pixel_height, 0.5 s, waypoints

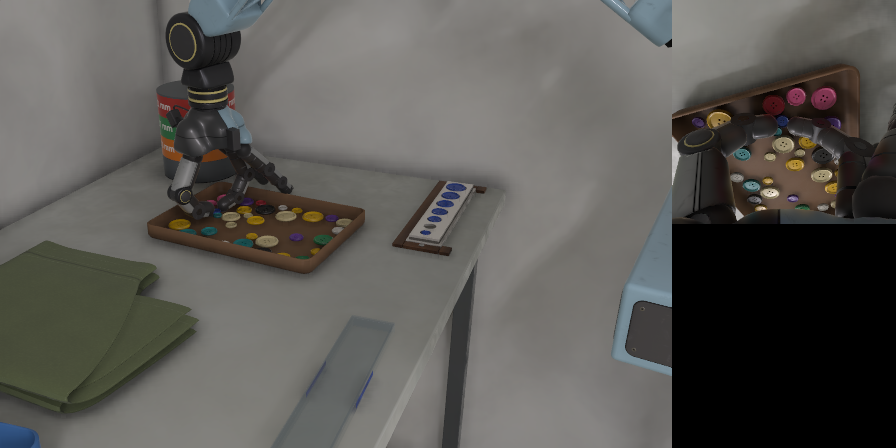R -191 471 1081, 0 100 2, 70 -2 71, 10, tips 0 -19 158, 30 125 157, 0 14 160, -30 124 157. Base. Camera 479, 0 42 91, 100 0 0

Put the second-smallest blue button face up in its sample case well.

R215203019500500500497t500501500i500495504m500498499r500492507 B500500500
